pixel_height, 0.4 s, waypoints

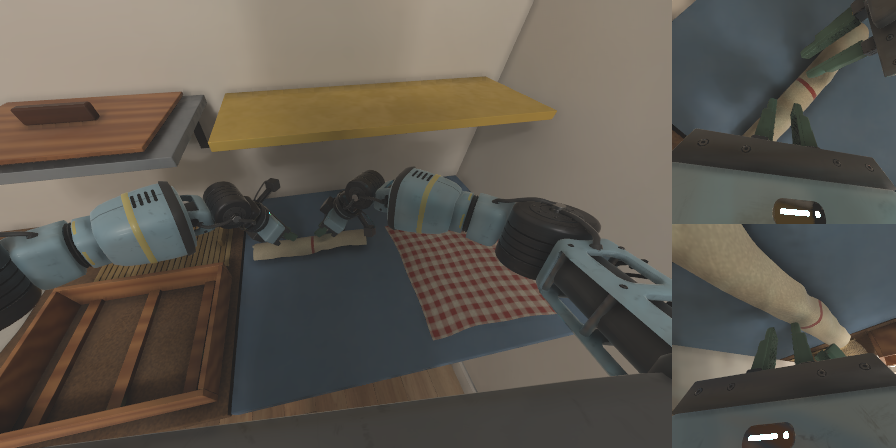R -42 500 448, -51 84 19, -34 0 -94, 21. L -126 481 415, 40 84 37, 67 0 -74, 21. Base. Head -6 47. Camera 550, 0 73 68, 100 0 0

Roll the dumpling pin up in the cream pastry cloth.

R325225070500499496523 L291237078500501500523 B500500500
